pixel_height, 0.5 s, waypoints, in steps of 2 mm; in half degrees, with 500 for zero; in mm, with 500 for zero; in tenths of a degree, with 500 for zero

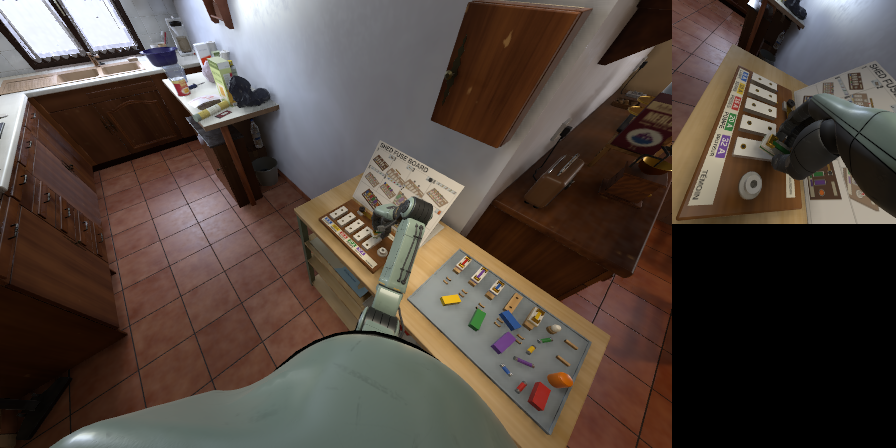R 177 696 557, 0 100 0, -30 0 95, 22, tips 19 35 148, 30 76 149, 8 76 150, -14 51 67. Base. Camera 1614, 0 76 65, 100 0 0

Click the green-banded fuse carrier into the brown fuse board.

R367225458500466500485t502530489i498486495m499482492r500500500
